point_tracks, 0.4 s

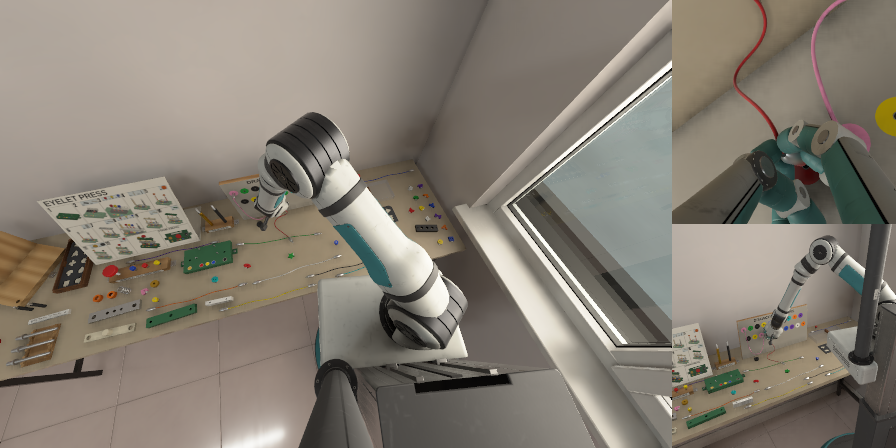R -253 -90 951, -16 -11 98, -22 -96 -15, 31, tips 0 28 100, 6 -3 144, 14 16 147, -12 17 147, -8 -4 144. Base. Camera 917, 0 -48 -88
0: (272.3, 202.4, 0.834)
1: (277.0, 207.6, 0.955)
2: (273.9, 195.9, 0.947)
3: (0.000, 0.028, 0.100)
4: (0.006, -0.003, 0.144)
5: (0.014, 0.016, 0.147)
6: (-0.012, 0.017, 0.147)
7: (-0.008, -0.004, 0.144)
base: (0.000, 0.000, 0.000)

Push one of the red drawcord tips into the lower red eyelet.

0: (272.0, 201.1, 0.836)
1: (276.1, 204.8, 0.956)
2: (274.0, 196.8, 0.951)
3: (0.000, 0.028, 0.101)
4: (-0.011, 0.002, 0.131)
5: (0.005, 0.013, 0.143)
6: (-0.011, 0.016, 0.146)
7: (0.010, 0.003, 0.131)
